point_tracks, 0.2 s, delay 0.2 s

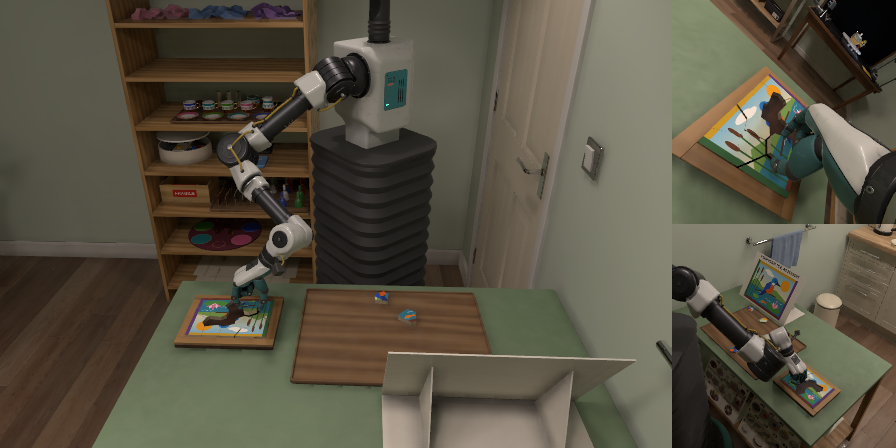R -228 215 1382, -1 88 48, -100 1 -5, 23, tips 14 21 124, 15 72 125, 7 44 67, -10 41 59, -22 41 54. Base. Camera 898, -1 -88 -48
0: (245.9, 266.2, 1.324)
1: (257.2, 303.8, 1.383)
2: (241.1, 304.1, 1.381)
3: (0.014, 0.021, 0.124)
4: (0.015, 0.072, 0.125)
5: (0.007, 0.044, 0.067)
6: (-0.010, 0.041, 0.059)
7: (-0.022, 0.041, 0.054)
base: (0.000, 0.000, 0.000)

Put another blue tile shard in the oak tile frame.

0: (246.3, 268.3, 1.327)
1: (255.0, 305.8, 1.385)
2: (244.5, 306.0, 1.384)
3: (0.014, 0.026, 0.123)
4: (0.015, 0.067, 0.124)
5: (0.007, 0.045, 0.067)
6: (-0.010, 0.042, 0.058)
7: (-0.021, 0.040, 0.054)
